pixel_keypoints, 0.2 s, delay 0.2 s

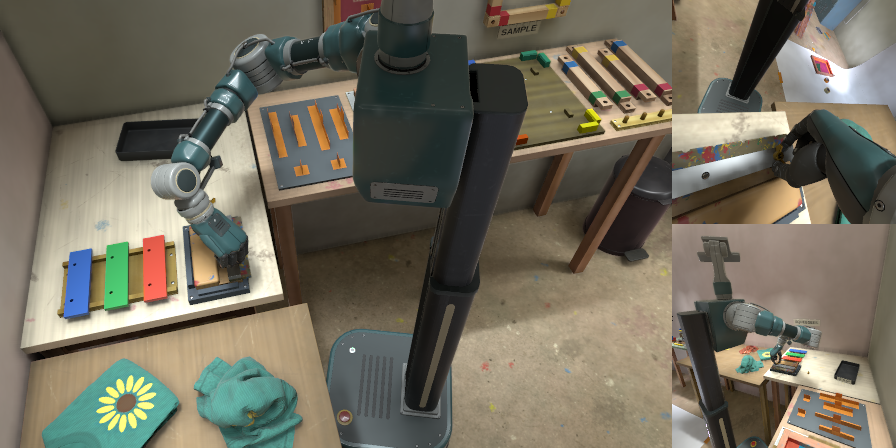R -228 69 1161, -12 60 79, 89 43 -19, 6, tips 14 31 125, 15 62 126, 6 43 74, -10 40 66, -21 39 59. Base. Camera 1005, -1 -64 -77

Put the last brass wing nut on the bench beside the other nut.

R393489508390548494400544505t501500500i500500500m500500500r500500500l500500500 B500500500
